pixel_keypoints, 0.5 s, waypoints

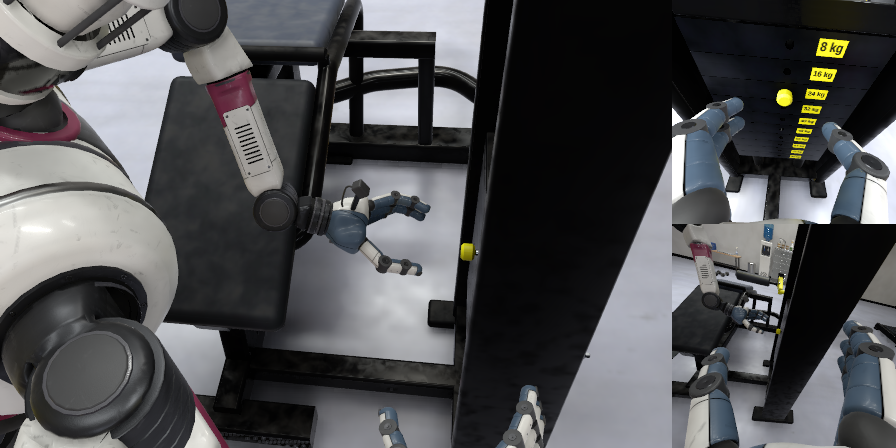R 124 197 690, 18 -64 75, 93 -14 -34, 126, tips 0 -75 145, 23 74 147, 0 74 147, -23 74 147. L 128 28 1120, 96 25 12, -12 78 -62, 91, tips 0 55 145, 23 -54 147, 0 -54 146, -23 -100 132. Camera 1465, -8 -63 -77

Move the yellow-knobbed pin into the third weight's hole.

R614906500552793500694783500 L496478483561556489567473492t500501500i500500500m500500500r500497497
